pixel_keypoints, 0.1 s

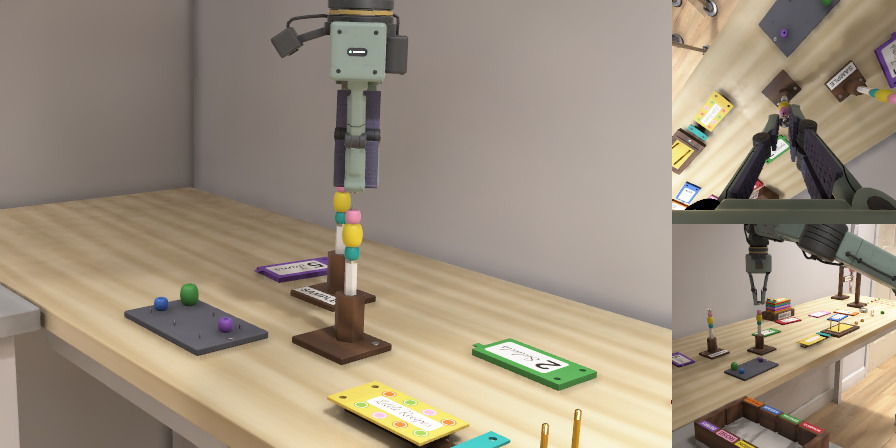R 20 -52 930, -3 97 23, 7 -23 97, 12. Camera 343, 3 -97 -23

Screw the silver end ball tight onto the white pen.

R520254502516438505517430500
